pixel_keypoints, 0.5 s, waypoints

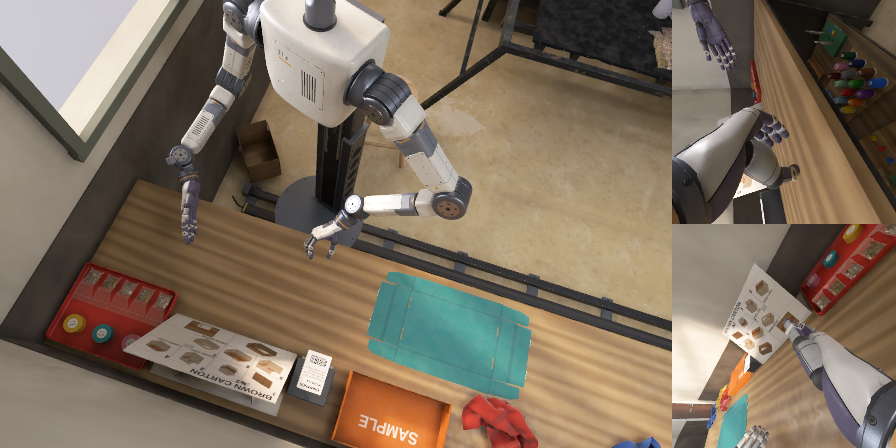R -397 -20 1341, 83 55 -12, -56 83 -1, 29, tips 55 104 75, 27 144 97, 4 153 102, -17 145 98, -40 123 85. L -54 104 1471, -13 92 38, 99 13 1, 45, tips 16 -17 124, 22 -77 125, 4 -76 125, -13 -77 122, -27 -79 109. Base. Camera 2241, 6 -38 -92

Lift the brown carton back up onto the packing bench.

R345458500t500500500i500500500m500500500r500499500l500500500 L498476430502529432485525432t500500500i500500500m500500500r500499500l500500500 B500500500
